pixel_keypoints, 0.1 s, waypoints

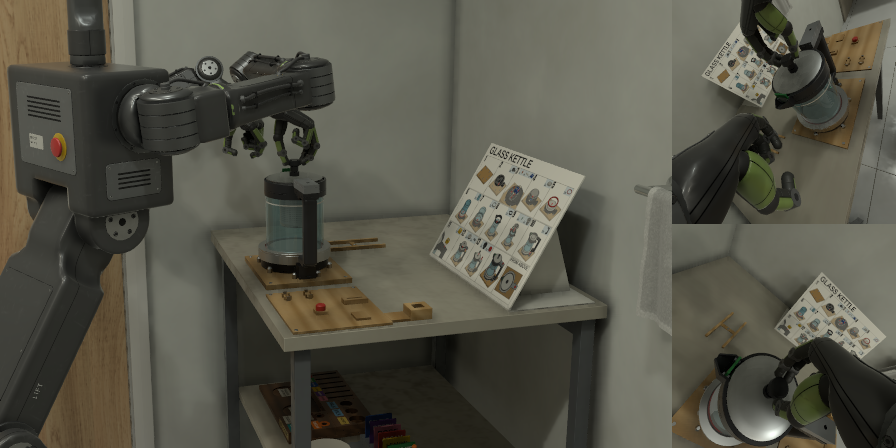R -91 -143 2138, -1 97 24, 95 -6 31, 25, tips 10 26 124, 24 65 125, 7 65 125, -10 42 56, -22 41 51. L -217 -154 2296, -2 97 24, -91 -12 40, 20, tips 17 -23 106, 17 -72 107, 6 -44 74, -10 -40 66, -21 -39 60. Base. Camera 623, 0 -97 -24

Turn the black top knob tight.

R458322499450405492466400506t504495500i500507500m500506500r500499504l500499504 L408326499398400500416403499t500500500i500500501m500500500r500500500l500500500 B500500500
